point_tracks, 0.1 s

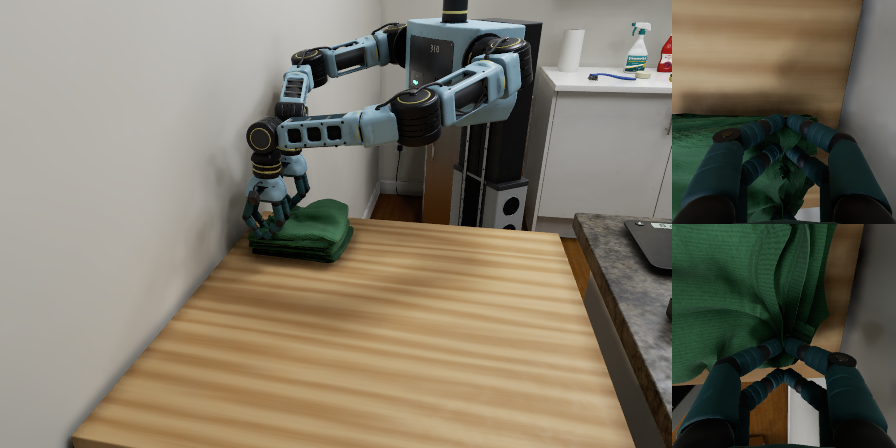R -119 -53 1314, -5 90 44, -97 -14 18, 0, tips 18 -7 128, 19 7 128, -19 5 127, -19 -5 128. L -155 14 1166, -6 90 44, -97 -15 18, 1, tips 18 10 130, 19 -7 129, -19 -9 129, -19 9 129. Base. Camera 1425, -2 -90 -43
0: (288.4, 156.4, 1.262)
1: (291.8, 202.4, 1.313)
2: (284.2, 201.3, 1.316)
3: (0.018, -0.007, 0.128)
4: (0.019, 0.007, 0.128)
5: (-0.019, 0.005, 0.127)
6: (-0.019, -0.005, 0.128)
10: (265.8, 179.4, 1.114)
11: (261.3, 228.8, 1.168)
12: (270.2, 230.2, 1.164)
13: (0.018, 0.010, 0.130)
14: (0.019, -0.007, 0.129)
15: (-0.019, -0.009, 0.129)
16: (-0.019, 0.009, 0.129)
base: (0.000, 0.000, 0.000)

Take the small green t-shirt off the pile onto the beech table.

0: (288.3, 156.5, 1.262)
1: (291.7, 202.4, 1.313)
2: (284.1, 201.4, 1.316)
3: (0.018, 0.005, 0.122)
4: (0.019, -0.013, 0.116)
5: (-0.019, -0.013, 0.116)
6: (-0.019, 0.013, 0.117)
10: (266.2, 179.4, 1.113)
11: (261.9, 228.9, 1.167)
12: (270.4, 230.2, 1.164)
13: (0.018, -0.004, 0.123)
14: (0.019, 0.012, 0.118)
15: (-0.019, 0.011, 0.118)
16: (-0.019, -0.012, 0.118)
